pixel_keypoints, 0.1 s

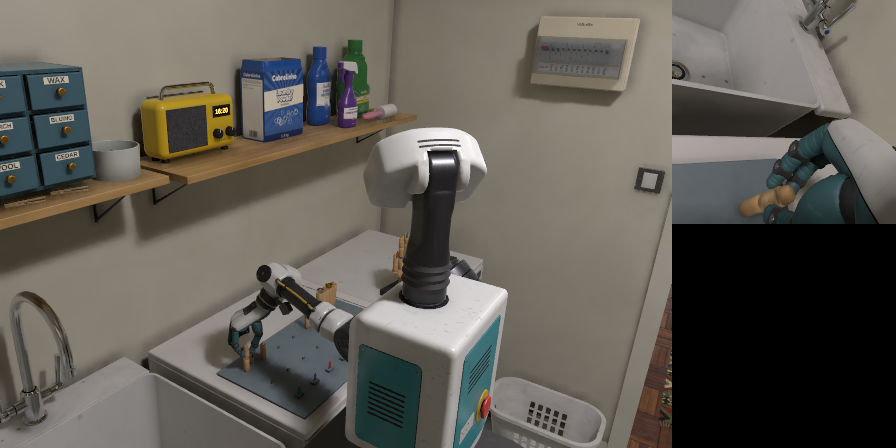R -241 337 1463, -6 92 38, -95 6 -31, 9, tips 15 33 124, 24 58 125, 6 56 125, -10 43 56, -22 42 51. Base. Camera 1761, 3 -94 -35

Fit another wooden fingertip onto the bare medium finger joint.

R409632501413689500406690502t501513496i499493497m500495498r499500500l500500500 B500500500
